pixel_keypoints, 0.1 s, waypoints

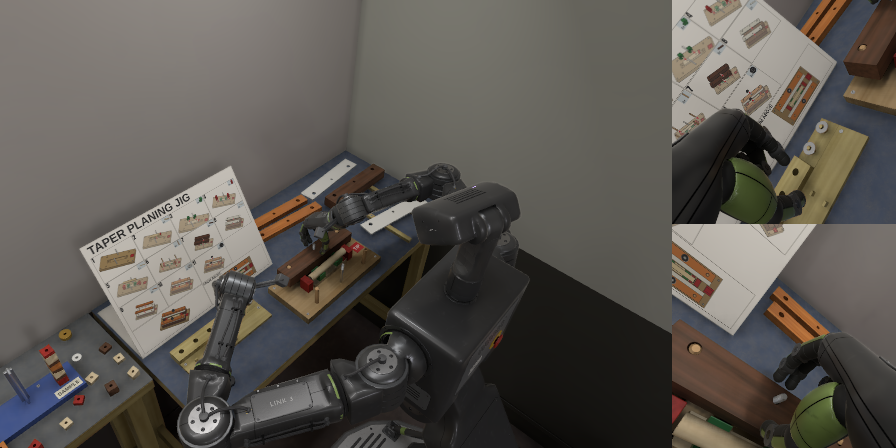R -61 62 1539, -7 73 68, -75 -49 44, 39, tips 15 19 124, 24 73 125, 6 73 126, -10 40 66, -21 39 60. L -239 203 1317, -7 72 69, 33 67 -67, 17, tips 15 -25 124, 15 -68 125, 6 -44 75, -10 -40 66, -22 -39 60. Base. Camera 1204, 7 -73 -68

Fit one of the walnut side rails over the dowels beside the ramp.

R473489488477540492467530486t500510499i500491500m500491499r500501499l500500500 L400573500404630498401610502t500500500i500499500m500500501r500500500l500500500 B499500500
